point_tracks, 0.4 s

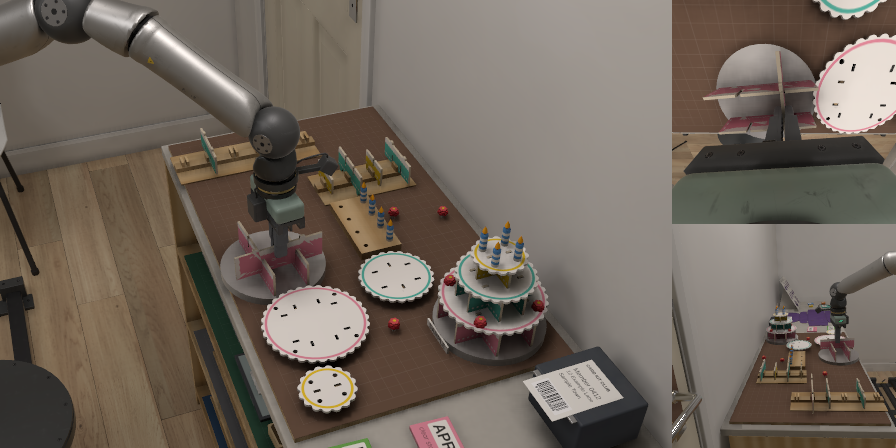R -94 39 1445, -1 79 62, 45 56 -70, 3. Base. Camera 1004, 1 -79 -62
0: (275.5, 187.6, 1.370)
1: (275.4, 242.7, 1.453)
2: (280.9, 250.6, 1.437)
base: (0.000, 0.000, 0.000)

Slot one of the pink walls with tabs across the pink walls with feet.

0: (276.0, 196.1, 1.381)
1: (276.2, 250.7, 1.462)
2: (281.0, 257.7, 1.448)
